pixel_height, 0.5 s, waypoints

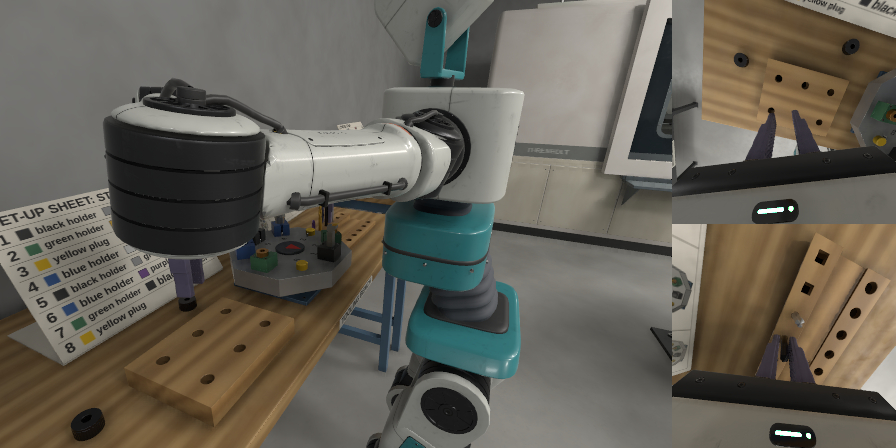R -29 415 1168, 0 100 0, 99 0 -15, 17. L -227 280 475, 0 100 0, 2 0 100, 30. Base. Camera 472, 1 35 94, 100 -2 0

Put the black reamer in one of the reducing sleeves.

R325206101500500500483 L190281193500500500500 B500500500
